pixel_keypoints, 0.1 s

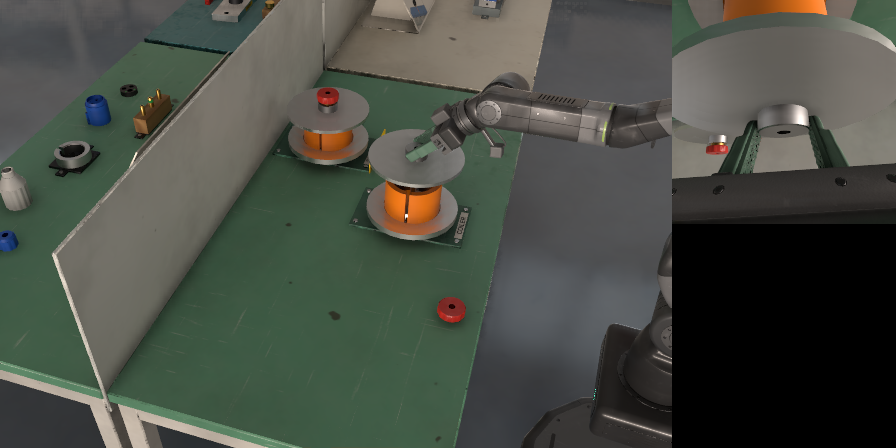R 167 -157 1469, -67 36 65, -35 61 -71, 47. Base. Camera 1033, 0 -76 -66

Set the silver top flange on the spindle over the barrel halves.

R625354505584382503576404508 B500500500
